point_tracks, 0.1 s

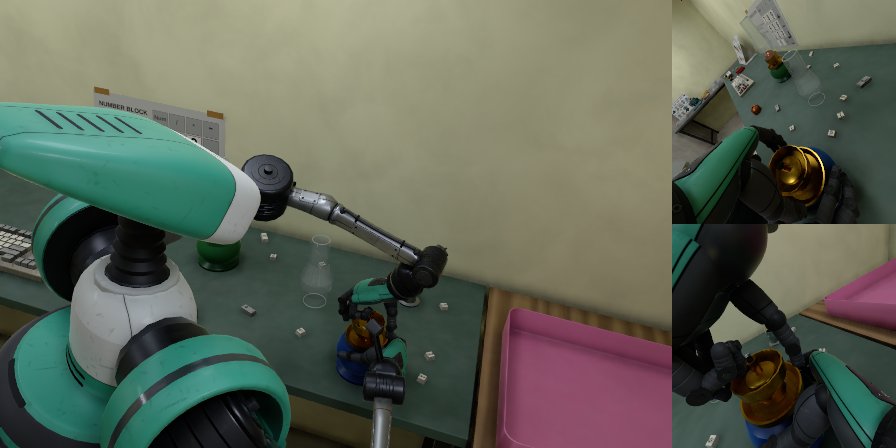R 67 256 1200, -52 4 86, 84 -19 51, 96, tips 16 -19 119, 22 98 126, 5 102 126, -12 102 123, -28 99 105. L 66 203 1164, -11 87 49, 84 34 -42, 80, tips 15 1 124, 24 -95 125, 7 -94 125, -10 -40 66, -22 -39 60. Base. Camera 868, 11 -86 -49
0: (401.9, 353.6, 1.097)
1: (344.1, 353.0, 1.170)
2: (388.6, 336.5, 1.230)
3: (0.016, -0.019, 0.119)
4: (0.022, 0.098, 0.126)
5: (0.005, 0.102, 0.126)
6: (-0.012, 0.102, 0.123)
7: (-0.028, 0.099, 0.105)
10: (375.8, 274.1, 1.106)
11: (388.9, 332.7, 1.143)
12: (346.6, 312.2, 1.186)
13: (0.015, 0.001, 0.124)
14: (0.024, -0.095, 0.125)
15: (0.007, -0.094, 0.125)
16: (-0.010, -0.040, 0.066)
17: (-0.022, -0.039, 0.060)
base: (0.000, 0.000, 0.000)

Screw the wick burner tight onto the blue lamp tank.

0: (401.8, 354.6, 1.100)
1: (345.4, 353.4, 1.175)
2: (387.3, 338.1, 1.231)
3: (0.013, -0.006, 0.122)
4: (0.019, 0.081, 0.128)
5: (0.005, 0.094, 0.127)
6: (-0.011, 0.099, 0.123)
7: (-0.028, 0.099, 0.104)
10: (376.4, 274.2, 1.106)
11: (385.3, 331.0, 1.147)
12: (351.1, 313.9, 1.183)
13: (0.015, -0.011, 0.124)
14: (0.024, -0.085, 0.125)
15: (0.007, -0.083, 0.125)
17: (-0.021, -0.039, 0.060)
